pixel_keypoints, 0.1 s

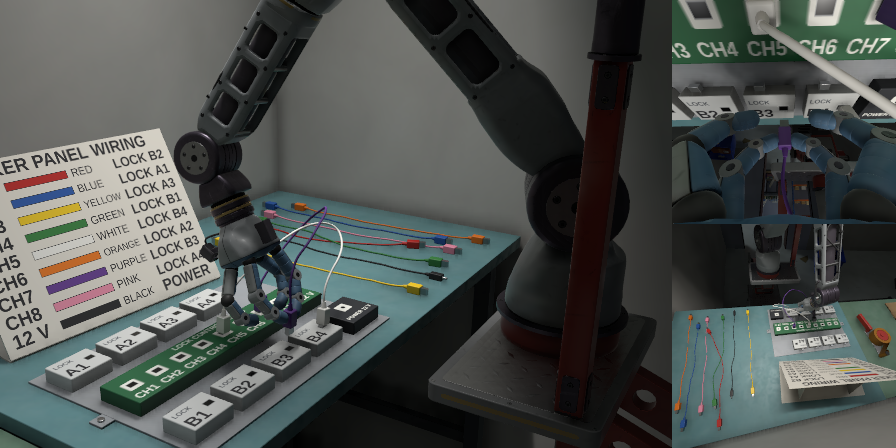R -84 132 1101, 39 92 3, 53 -26 81, 47, tips 18 -31 131, 18 32 130, -18 14 145, -18 -13 144. Base. Camera 533, 1 -95 -31

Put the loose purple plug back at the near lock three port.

R409527502428652503454628500t500500500i500500500m500488495r500512494 B500500500
